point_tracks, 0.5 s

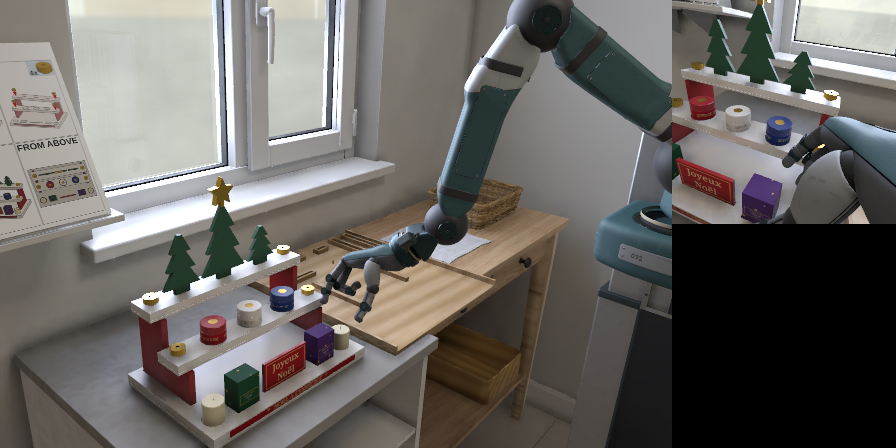R 12 147 1060, -43 90 -9, -74 -29 60, 45, tips 15 6 125, 15 88 126, 6 44 74. Base. Camera 1439, 3 -94 -35
0: (369.5, 244.4, 1.071)
1: (355.2, 311.4, 1.041)
2: (328.3, 297.8, 1.080)
3: (0.015, 0.006, 0.125)
4: (0.015, 0.088, 0.126)
5: (0.006, 0.044, 0.074)
base: (0.000, 0.000, 0.000)

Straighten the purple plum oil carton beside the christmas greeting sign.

0: (425.6, 211.1, 1.026)
1: (414.1, 280.5, 0.995)
2: (382.1, 267.4, 1.034)
3: (0.015, 0.004, 0.124)
4: (0.015, 0.089, 0.125)
5: (0.007, 0.044, 0.073)
